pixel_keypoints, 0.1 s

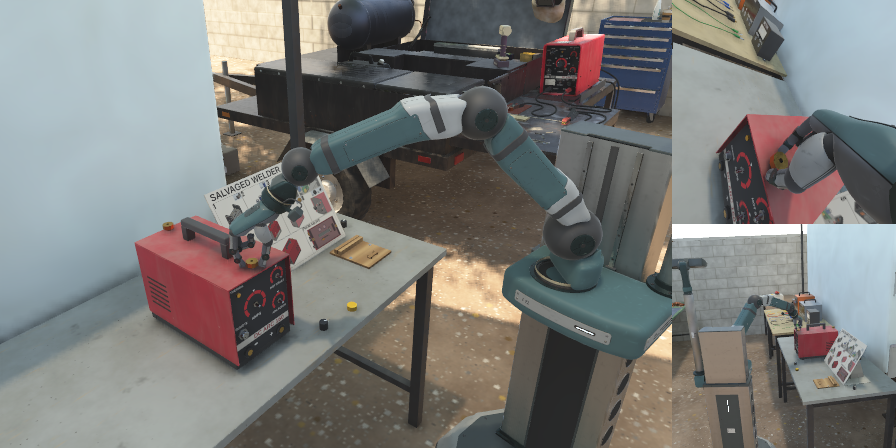R -180 80 1103, 1 89 46, -100 2 0, 16, tips 15 25 124, 15 66 126, 7 45 63. Base. Camera 816, -2 -89 -46

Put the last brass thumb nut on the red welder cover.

R410479500424554500405554500t500498500i500502500m500499504 B500500500
